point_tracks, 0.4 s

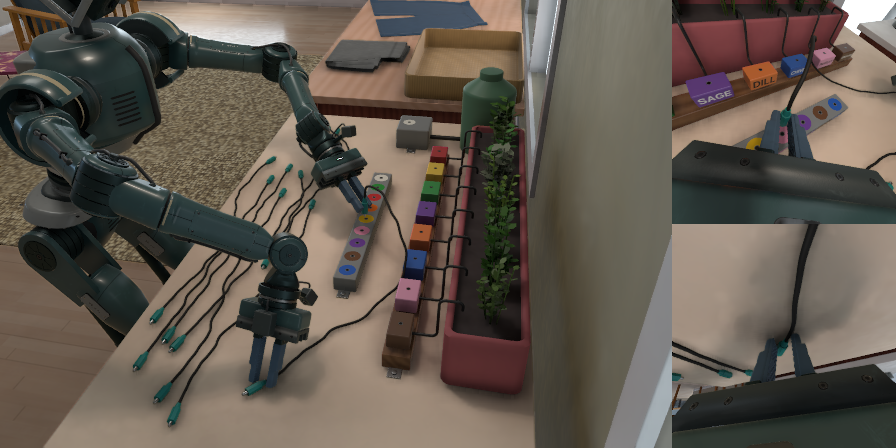R -119 251 1025, -19 98 4, 92 19 -35, 21. L 56 -42 1327, 51 81 -27, -80 35 -48, 12. Base. Camera 780, -3 -84 -54
0: (275.7, 304.4, 1.020)
1: (251.4, 372.3, 1.032)
2: (273.5, 379.2, 1.018)
10: (332.2, 159.0, 1.360)
11: (355.2, 205.9, 1.319)
12: (367.1, 200.8, 1.335)
base: (0.000, 0.000, 0.000)

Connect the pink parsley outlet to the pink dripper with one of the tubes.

0: (280.8, 311.4, 1.004)
1: (249.0, 373.3, 1.029)
2: (266.5, 385.2, 1.006)
10: (332.2, 159.1, 1.359)
11: (357.5, 205.0, 1.322)
12: (364.9, 201.9, 1.332)
